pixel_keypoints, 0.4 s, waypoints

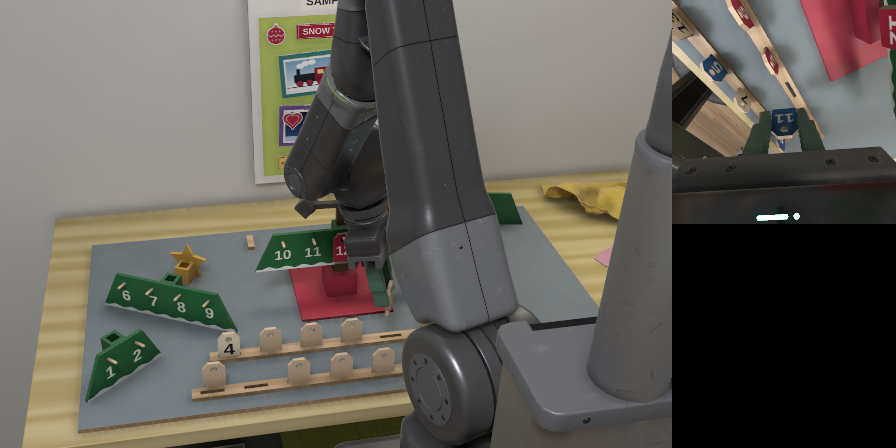R 68 96 1233, 21 86 47, 23 -51 83, 30. Base. Camera 838, 1 -85 -53

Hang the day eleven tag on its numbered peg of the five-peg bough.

R523481462543591482528569473 B500500500
